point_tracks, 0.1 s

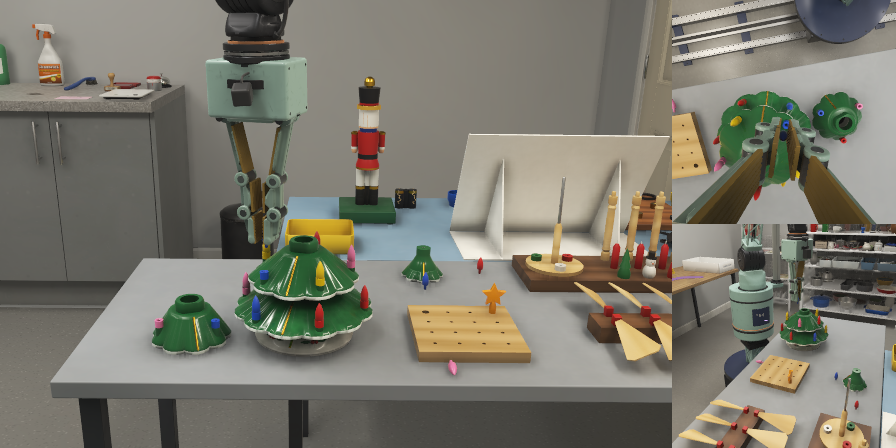R -107 4 1002, 0 95 31, -95 -9 29, 10. Base. Camera 513, 1 -95 -30
0: (259.2, 144.7, 0.965)
1: (271.7, 226.4, 0.998)
2: (252.9, 224.5, 1.007)
base: (0.000, 0.000, 0.000)

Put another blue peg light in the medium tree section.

0: (257.5, 144.6, 0.967)
1: (265.5, 226.1, 1.000)
2: (253.1, 224.6, 1.006)
